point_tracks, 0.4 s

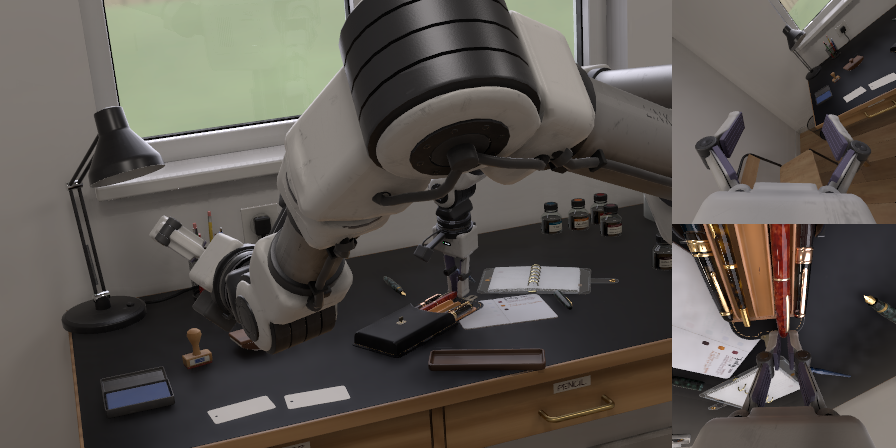R 237 122 1862, 11 88 46, -73 -24 64, 9. L -138 35 984, -45 -14 88, 70 56 45, 96. Camera 691, -9 -96 -28
0: (453.9, 231.8, 1.807)
1: (463.4, 288.2, 1.852)
2: (451.4, 284.0, 1.871)
10: (242.6, 279.3, 0.878)
11: (242.1, 286.5, 1.010)
12: (155.7, 225.3, 0.958)

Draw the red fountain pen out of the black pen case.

0: (471.5, 225.9, 1.822)
1: (473.7, 279.8, 1.879)
2: (465.4, 276.1, 1.891)
10: (242.5, 279.3, 0.878)
11: (198.6, 311.3, 0.992)
12: (202.1, 200.0, 0.976)
